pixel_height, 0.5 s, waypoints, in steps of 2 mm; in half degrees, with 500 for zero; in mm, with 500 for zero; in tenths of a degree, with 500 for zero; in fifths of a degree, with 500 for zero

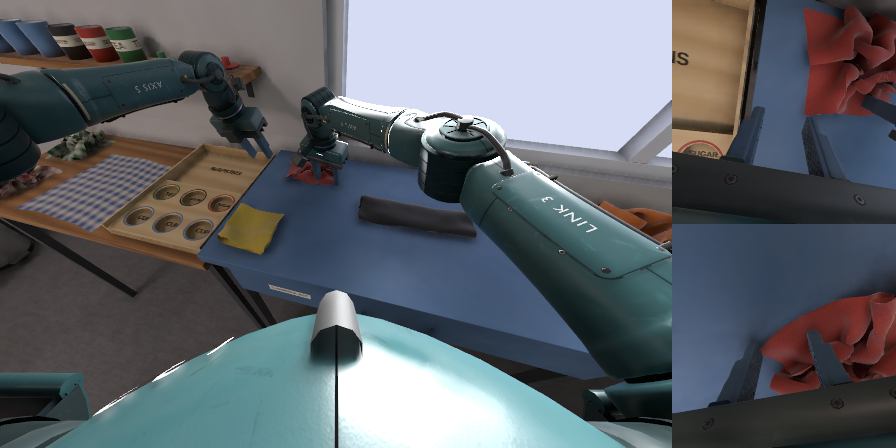R -25 392 519, 4 98 19, -91 -4 41, 48. L -201 322 534, 21 94 26, 95 -13 -30, 40. Base. Head 0 49. Camera 1210, 0 75 66, 100 0 0

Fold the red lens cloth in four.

R327178405500500500500 B500500500
